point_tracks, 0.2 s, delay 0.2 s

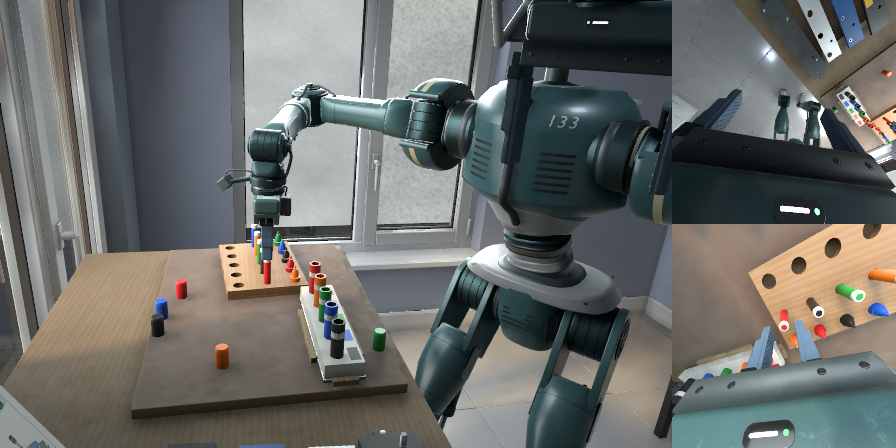R -137 52 1026, -5 94 33, -8 -34 94, 31. L 202 -51 425, -5 94 33, -71 -27 65, 110. Base. Camera 509, 4 -94 -34
0: (266.9, 191.0, 0.986)
1: (265.9, 253.9, 1.002)
2: (267.1, 244.1, 1.050)
10: (612.2, 4.1, 0.385)
11: (506.4, 148.1, 0.467)
12: (668.7, 177.9, 0.383)
base: (0.000, 0.000, 0.000)

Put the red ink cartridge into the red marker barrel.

0: (266.9, 197.9, 0.990)
1: (265.9, 260.4, 1.007)
2: (267.1, 250.4, 1.054)
10: (612.2, 4.2, 0.385)
11: (506.3, 148.2, 0.467)
12: (668.7, 178.0, 0.383)
